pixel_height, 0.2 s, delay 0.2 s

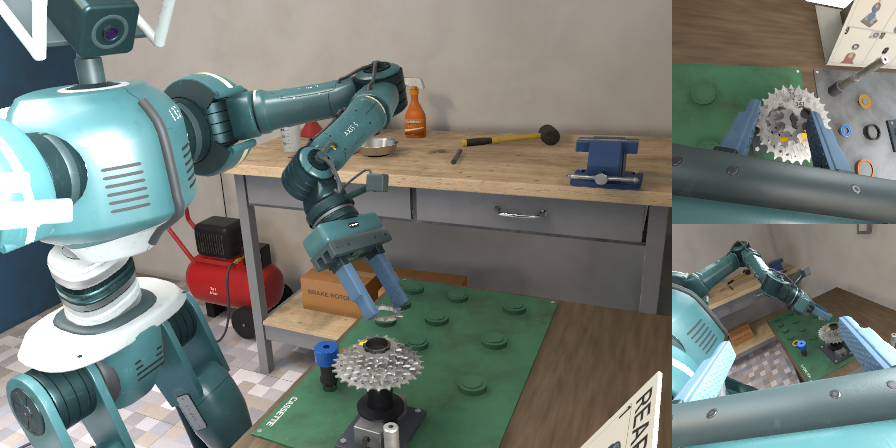R -297 146 554, 73 19 66, 66 6 -75, 110. L 35 364 708, 43 71 -56, -70 -13 -70, 49. Base. Camera 536, -3 33 94, 100 7 0

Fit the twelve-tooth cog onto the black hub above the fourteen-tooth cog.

R034195389 L376323160499498501492 B500500500
